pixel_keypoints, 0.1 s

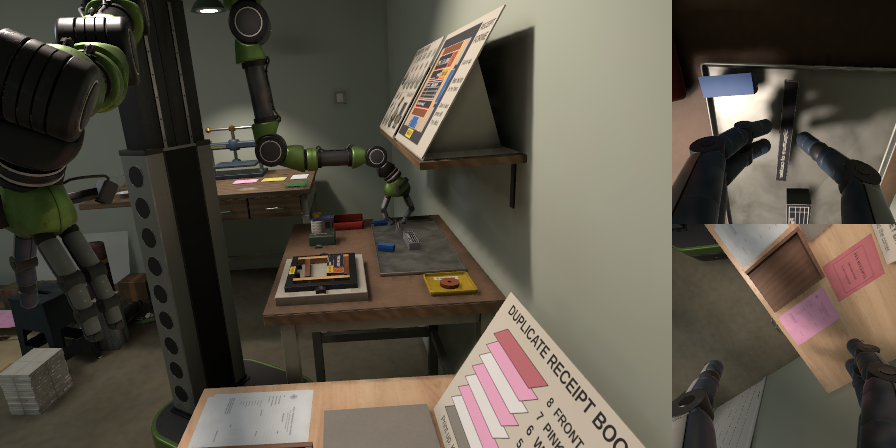R -297 91 471, 7 95 29, 86 9 -50, 126, tips 0 -75 146, 12 74 147, -12 74 147. L 214 -14 1511, 6 96 28, 99 -3 -10, 26, tips 0 22 146, 12 -21 146, -12 -21 146. Base. Camera 473, -7 -96 -29

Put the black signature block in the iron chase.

R198463500 L560444500565494501555494500t500500500i500500500m500500500 B500500500
